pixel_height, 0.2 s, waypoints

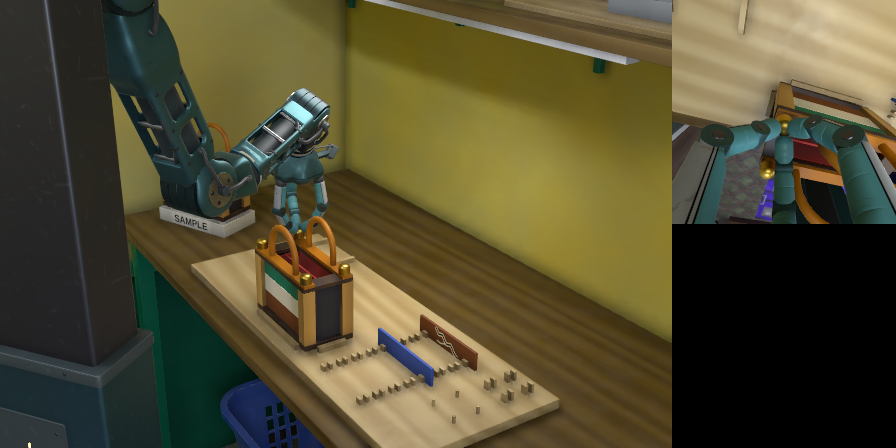R -74 638 1494, 0 100 -1, 30 0 -96, 8, tips 0 -12 151, 11 7 150, -10 6 150. Base. Camera 813, 0 39 92, 100 1 0

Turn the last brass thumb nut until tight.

R297224175500532500492t500501499i497498499m504497499
